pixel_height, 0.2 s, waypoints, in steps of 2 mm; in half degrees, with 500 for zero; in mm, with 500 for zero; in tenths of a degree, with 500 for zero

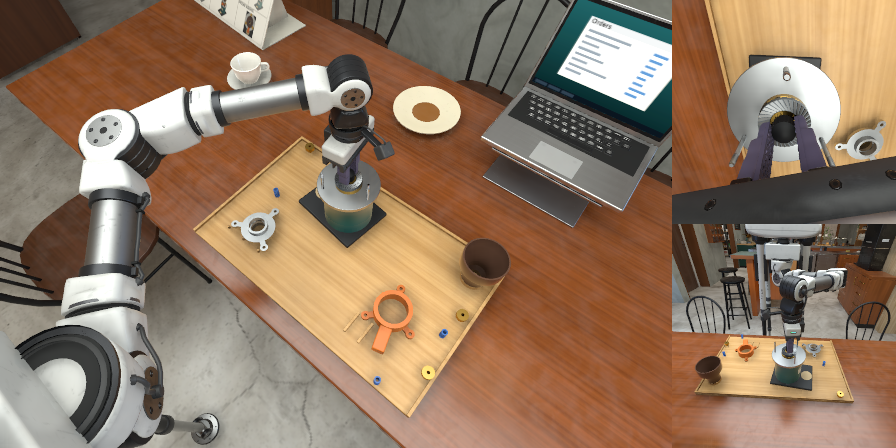R 13 630 490, 0 100 -1, -53 0 -85, 24. Base. Camera 1537, -2 86 51, 100 2 0

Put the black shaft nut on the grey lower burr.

R348172453500559500492 B500500500
